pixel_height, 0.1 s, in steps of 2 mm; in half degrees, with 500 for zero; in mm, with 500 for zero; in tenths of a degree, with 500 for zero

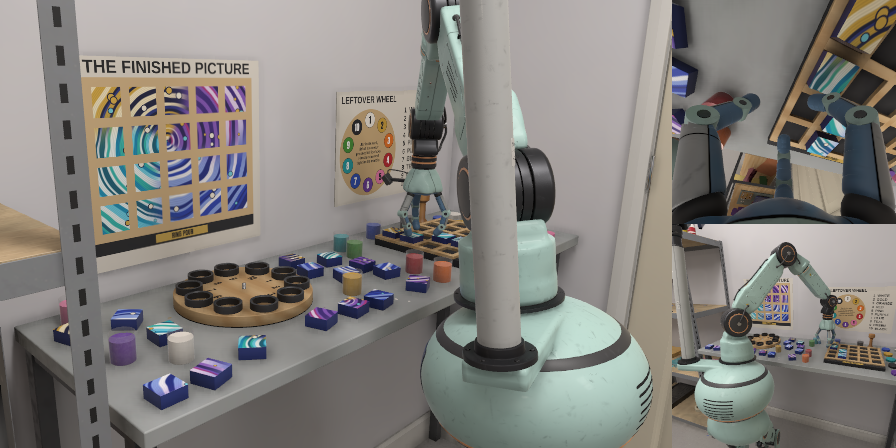R 213 372 1405, 0 100 -1, 80 0 60, 62, tips 0 -39 147, 33 20 147, -34 19 146. Base. Camera 1297, 1 25 97, 100 -2 0

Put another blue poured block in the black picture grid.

R395229462500493500499t500500500i500500500m500500500 B500500500
